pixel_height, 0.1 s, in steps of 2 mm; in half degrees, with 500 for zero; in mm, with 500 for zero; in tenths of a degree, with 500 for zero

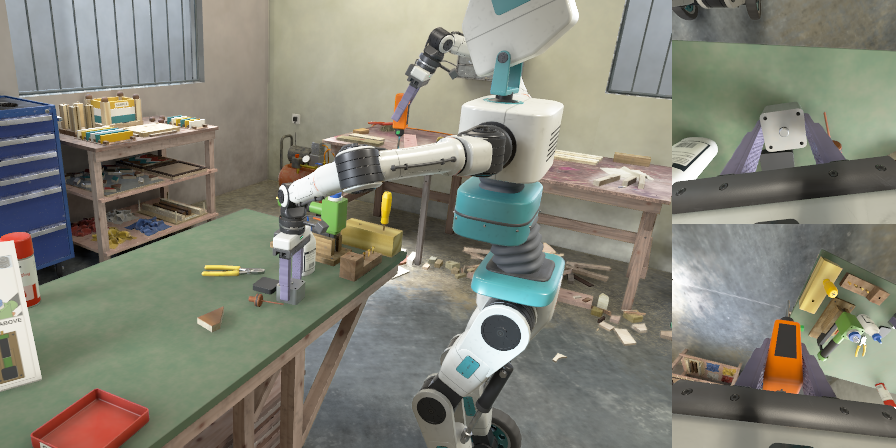R 212 263 1733, -40 91 13, -32 0 -95, 42. L -83 654 1260, 0 100 0, -35 0 -94, 59. Base. Camera 1429, 2 35 94, 100 -5 0

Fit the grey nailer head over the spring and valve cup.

R397114584500500500490 L290285393500500500488
